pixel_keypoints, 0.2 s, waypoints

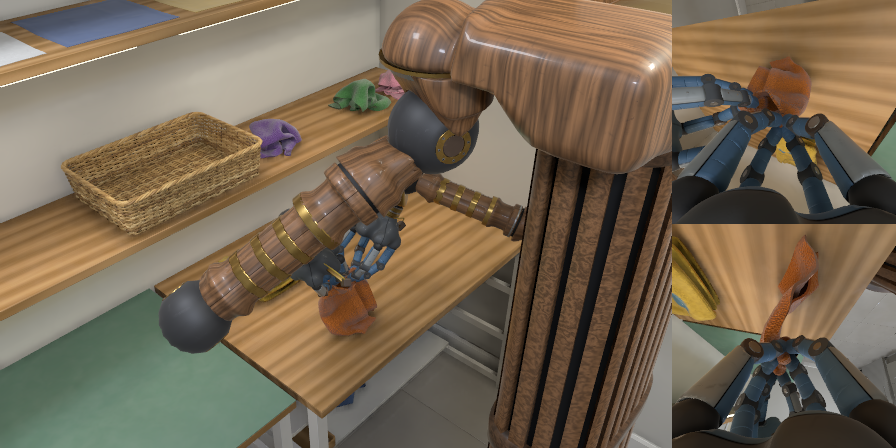R 46 125 1652, -45 85 28, 12 37 -92, 2, tips 0 -6 178, 10 4 178, -6 15 178, -21 -1 173. L -22 141 1594, 23 48 85, 4 87 -50, 3, tips 0 9 179, 14 -2 179, -1 -14 177, -8 -3 180. Base. Camera 1196, -3 -83 -55

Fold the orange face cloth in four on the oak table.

R532516516510574513511577517t500530477i458495464m506458466r529502480 L470555518483590518483582515t500480487i472502481m501525484r530503478 B500500500
